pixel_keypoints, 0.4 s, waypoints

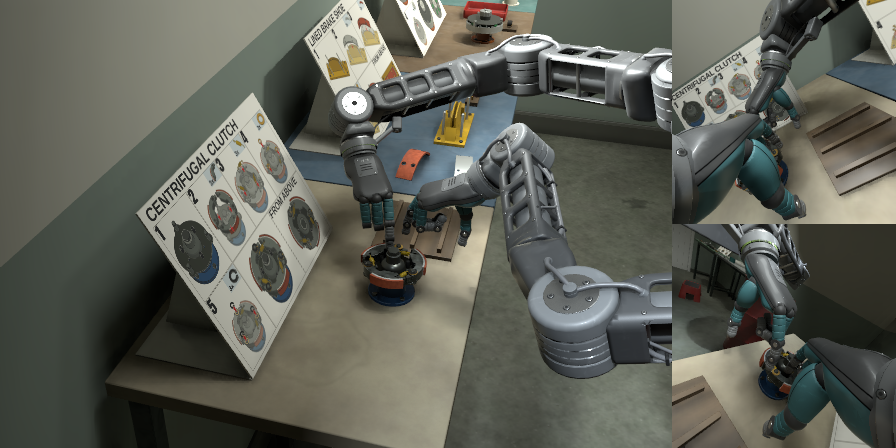R 83 15 1315, 14 91 38, 15 36 -92, 51, tips 16 2 125, 15 92 126, 6 44 74, -10 40 66. L 167 16 1286, -8 78 63, 97 20 -12, 56, tips 15 2 124, 15 -95 126, 6 -43 74, -10 -40 66. Base. Camera 802, 1 -84 -55

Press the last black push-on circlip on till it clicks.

R538419502542503503550527500t500500500i500500500m500500501r500500500 L608427500620521500574506500t500500500m500500500r500500500 B500500500
